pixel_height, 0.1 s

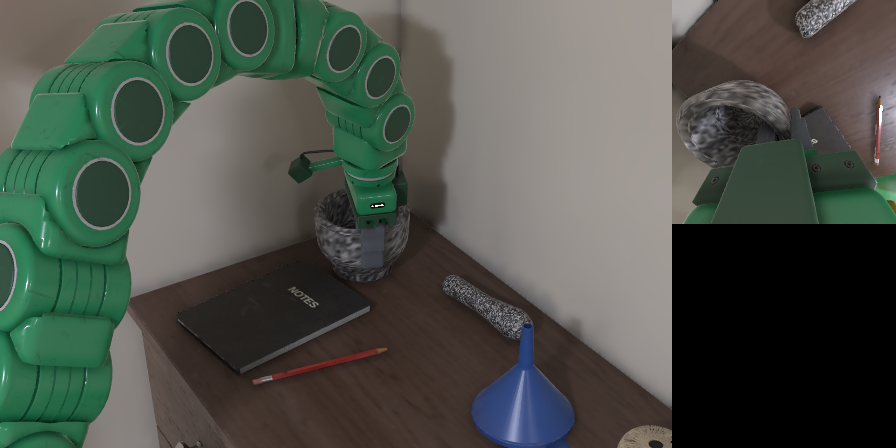R 15 785 1255, -2 100 9, 17 9 -98, 19. Camera 841, -2 51 86, 100 4 0

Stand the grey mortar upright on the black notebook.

R370247062500500500481
